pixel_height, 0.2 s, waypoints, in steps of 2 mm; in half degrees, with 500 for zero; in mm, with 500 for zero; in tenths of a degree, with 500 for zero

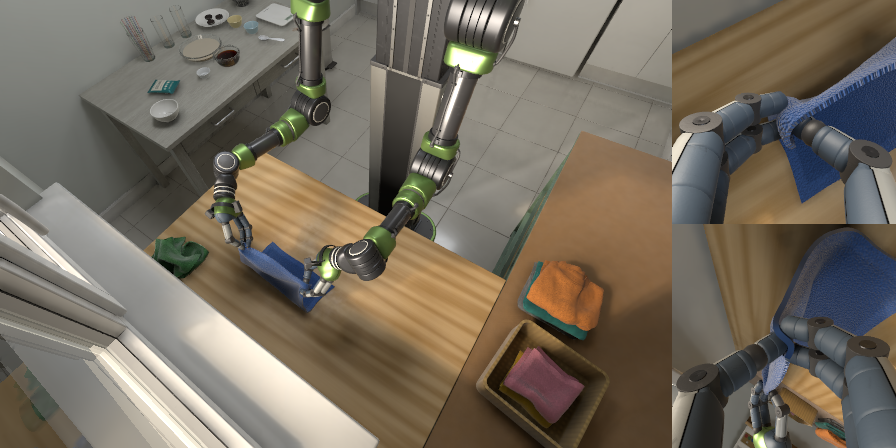R -337 892 492, 26 76 -60, 27 54 80, 0, tips 0 -6 142, 12 6 144, -12 7 144. L -144 902 355, -62 72 -30, -35 9 93, 0, tips 0 7 142, 12 -6 145, -12 -4 144. Base. Camera 1833, -6 85 53, 100 7 0

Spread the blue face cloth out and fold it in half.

R250242462502500505501t500513492i500489495m500489495 L311286458496502500500t500485493i500513494m500510495 B500500500
